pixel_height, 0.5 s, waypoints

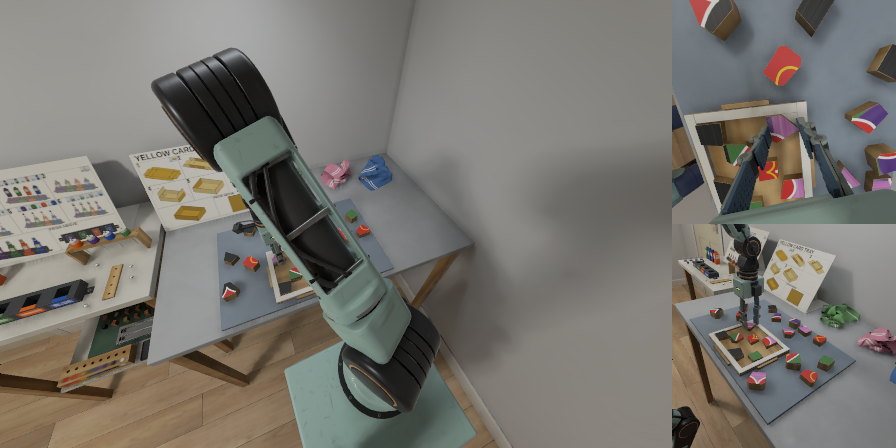R -203 657 437, 0 100 1, -50 -1 87, 45. Base. Camera 704, 0 75 66, 100 0 0

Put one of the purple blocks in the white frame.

R277253049500500500515
